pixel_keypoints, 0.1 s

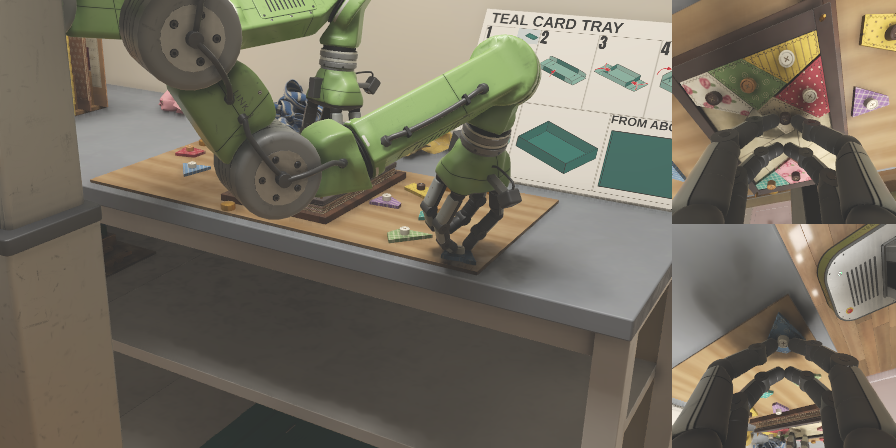R 159 14 1177, -15 76 63, -89 17 -42, 10, tips 18 -14 146, 18 13 146, -18 7 145, -18 -7 145. L -13 -104 1419, -11 95 28, 62 28 -73, 12, tips 18 15 147, 18 -13 147, -18 -7 146, -18 7 146. Base. Camera 476, 0 -93 -37

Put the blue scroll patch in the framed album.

R638393498621499496609503499t500502499i500497499m500499499r500501499 L499294500498408499484400501t500501500i500499500m500499500r500501500 B500500500
